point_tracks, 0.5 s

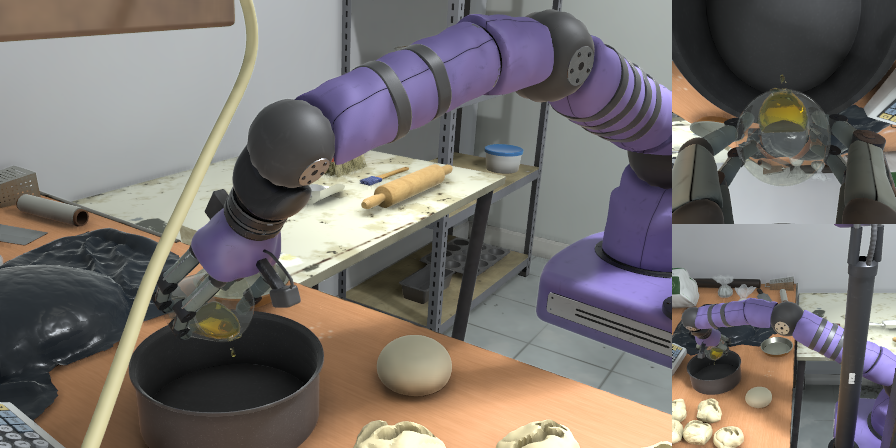R -144 89 753, -42 64 65, -69 24 -68, 62, tips 19 -40 146, 18 38 146, -18 38 146, -18 -39 146. Camera 468, 1 -94 -35
0: (241.1, 236.2, 0.675)
1: (235.1, 291.9, 0.781)
2: (174.2, 315.8, 0.725)
3: (0.019, -0.040, 0.146)
4: (0.018, 0.038, 0.146)
5: (-0.018, 0.038, 0.146)
6: (-0.018, -0.039, 0.146)

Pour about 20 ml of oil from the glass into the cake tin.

0: (248.1, 243.9, 0.671)
1: (231.6, 294.7, 0.775)
2: (181.6, 314.2, 0.729)
3: (0.018, -0.023, 0.144)
4: (0.018, 0.012, 0.141)
5: (-0.018, 0.012, 0.141)
6: (-0.018, -0.013, 0.141)
